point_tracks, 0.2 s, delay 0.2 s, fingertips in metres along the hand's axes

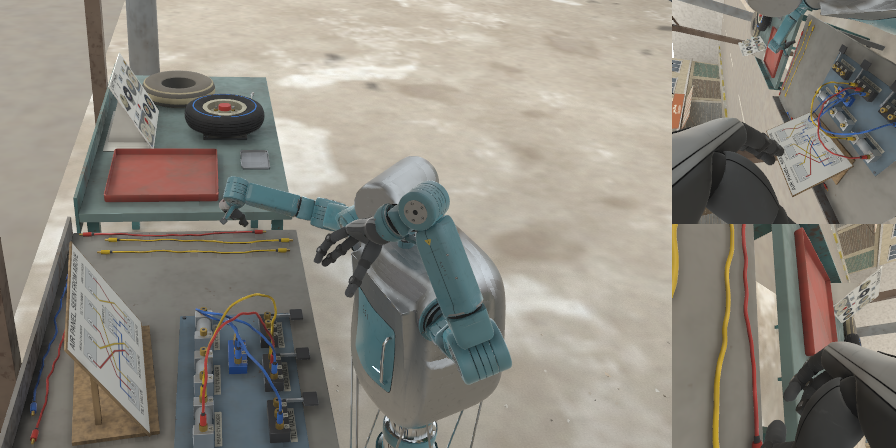R -308 -6 2504, 33 62 71, -67 -38 64, 14, tips 18 27 106, 18 67 107, 6 44 74. L 2 90 1392, -57 81 14, 39 42 -82, 96, tips 15 12 123, 21 -106 124, 4 -106 125. Base. Camera 2153, 7 -87 -49
0: (222.3, 196.9, 2.419)
1: (241.7, 223.1, 2.493)
2: (235.5, 219.1, 2.515)
3 thumb: (0.018, 0.027, 0.106)
4 index: (0.018, 0.067, 0.107)
5 middle: (0.006, 0.044, 0.074)
10: (375.0, 218.7, 1.375)
11: (349.4, 289.5, 1.345)
12: (323.6, 258.6, 1.440)
13 thumb: (0.015, 0.012, 0.123)
14 index: (0.021, -0.106, 0.124)
15 middle: (0.004, -0.106, 0.125)
base: (0.000, 0.000, 0.000)

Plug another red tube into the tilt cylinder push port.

0: (228.9, 197.6, 2.473)
1: (251.7, 222.9, 2.536)
2: (248.1, 218.1, 2.562)
4 index: (0.018, 0.068, 0.107)
10: (374.9, 218.8, 1.376)
11: (349.4, 289.5, 1.345)
12: (323.6, 258.7, 1.440)
